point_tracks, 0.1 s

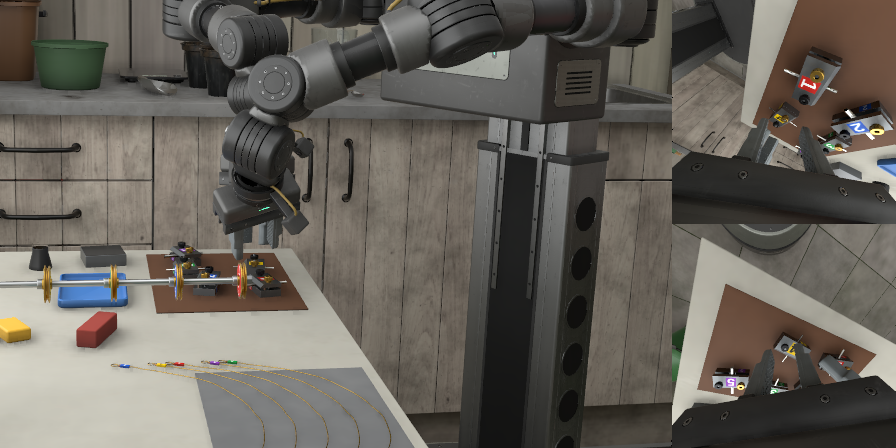R -119 17 1660, -3 100 6, 78 6 -62, 29. L -115 29 1597, -8 63 77, -90 29 -33, 44. Base. Camera 443, 4 -97 -22
0: (256.4, 153.6, 1.652)
1: (242.5, 233.6, 1.675)
2: (266.8, 235.8, 1.645)
10: (256.2, 188.3, 1.504)
11: (233.4, 249.9, 1.586)
12: (274.7, 236.5, 1.607)
base: (0.000, 0.000, 0.000)

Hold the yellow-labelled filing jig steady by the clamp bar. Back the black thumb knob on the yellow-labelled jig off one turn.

0: (256.3, 156.7, 1.631)
1: (244.3, 234.4, 1.672)
2: (264.9, 240.2, 1.637)
10: (256.7, 199.7, 1.496)
11: (231.9, 247.4, 1.593)
12: (276.7, 245.3, 1.601)
